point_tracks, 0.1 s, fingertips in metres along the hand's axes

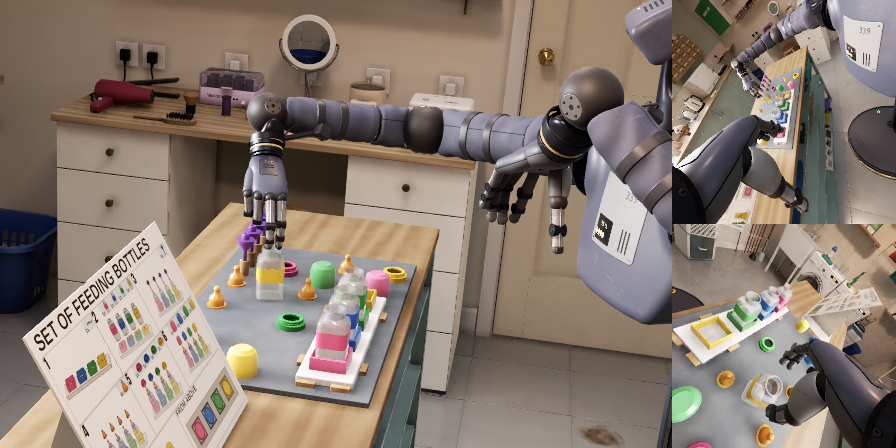R -112 18 1991, -7 95 32, 10 33 -94, 63, tips 15 8 124, 24 85 125, 7 86 125, -10 40 66, -21 39 59. L 253 6 1438, -8 95 32, 36 32 -88, 96, tips 15 12 123, 21 -106 124, 4 -106 125, -13 -107 122, -28 -104 102. Camera 784, 7 -95 -32
0: (275.4, 168.2, 1.953)
1: (270.7, 225.4, 2.030)
2: (273.0, 240.9, 1.952)
3 thumb: (0.015, 0.008, 0.124)
4 index: (0.024, 0.085, 0.125)
5 middle: (0.007, 0.086, 0.125)
6 ring: (-0.010, 0.040, 0.066)
7 little: (-0.021, 0.039, 0.059)
10: (544.8, 137.4, 1.400)
11: (556.3, 243.3, 1.387)
12: (509.8, 213.8, 1.488)
13 thumb: (0.015, 0.012, 0.123)
14 index: (0.021, -0.106, 0.124)
15 middle: (0.004, -0.106, 0.125)
16 ring: (-0.013, -0.107, 0.122)
17 little: (-0.028, -0.104, 0.102)

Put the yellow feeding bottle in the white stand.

0: (274.5, 176.4, 1.958)
1: (270.0, 233.6, 2.033)
2: (272.0, 248.3, 1.961)
3 thumb: (0.015, 0.013, 0.124)
4 index: (0.024, 0.081, 0.125)
5 middle: (0.007, 0.082, 0.125)
10: (544.6, 137.6, 1.399)
11: (556.1, 243.5, 1.387)
12: (509.6, 214.0, 1.488)
